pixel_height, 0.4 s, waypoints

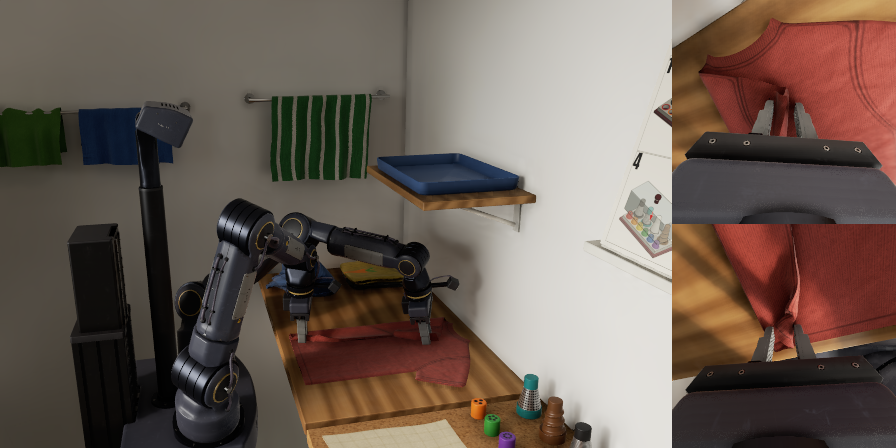R -93 708 1468, 1 99 13, -4 13 -99, 28. L 223 707 1454, 20 97 16, -21 20 -96, 30. Base. Camera 729, 0 27 96, 100 1 0

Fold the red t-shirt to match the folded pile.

R299342029486499501503 L419345030485496500500 B500500500
